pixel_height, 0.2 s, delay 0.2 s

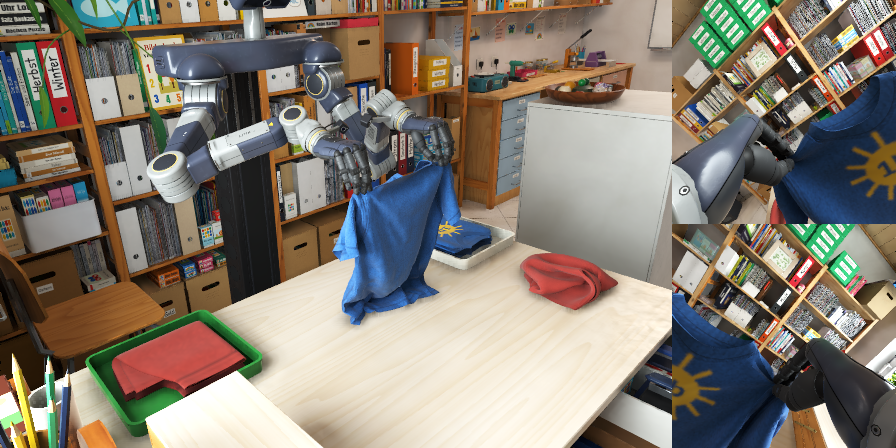R 45 347 1033, 37 83 -42, 54 -56 -63, 0, tips 16 34 124, 21 48 125, 6 46 125, -12 47 122, -28 49 109. L 235 346 1199, 36 83 -42, -55 55 63, 0, tips 15 -37 124, 22 -50 126, 5 -49 125, -12 -47 122, -27 -48 109. Base. Camera 717, -2 38 92, 100 5 0

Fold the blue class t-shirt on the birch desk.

R371171412493500494501t503532486i498482491m499492495r500500500l500500500 L448147412492500494500t504469485i498521490m500509495r500500500l500500500 B500500500
